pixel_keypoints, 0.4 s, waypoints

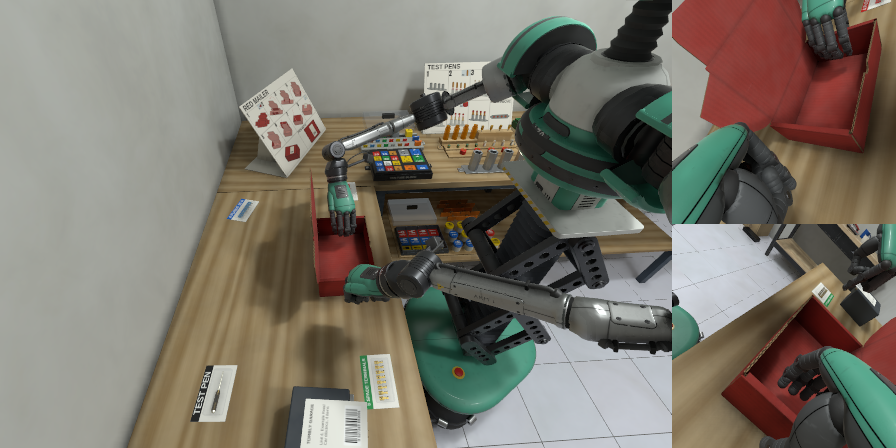R 31 1 955, 0 71 70, 23 68 -70, 54, tips 15 11 124, 21 80 125, 4 80 125, -13 81 122, -28 83 109. L 68 168 697, 1 72 69, 77 44 -47, 0, tips 21 -44 80, 17 -48 125, 6 -44 74, -10 -40 66, -22 -39 60. Base. Camera 713, -1 -72 -69

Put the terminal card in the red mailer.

R511427453507467455513487459t500502500i500500500m500500500l500500500 L538581464538632470530627467t500500501i499499500m500500500r500500500l501500500 B500500500
